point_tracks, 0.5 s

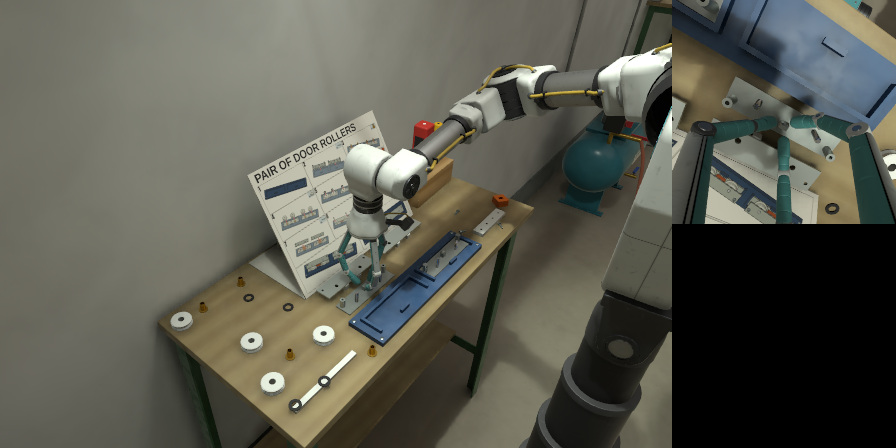R 66 128 1125, 1 80 59, -65 46 -61, 20, tips 0 -17 199, 14 8 199, -14 8 199. Base. Camera 801, -1 -80 -60
0: (365.7, 237.9, 1.053)
1: (369.8, 275.6, 1.137)
2: (358.9, 285.0, 1.113)
3: (0.000, -0.017, 0.199)
4: (0.014, 0.008, 0.199)
5: (-0.014, 0.008, 0.199)
base: (0.000, 0.000, 0.000)

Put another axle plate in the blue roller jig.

0: (365.8, 242.5, 1.060)
1: (369.8, 279.7, 1.143)
2: (359.0, 289.1, 1.119)
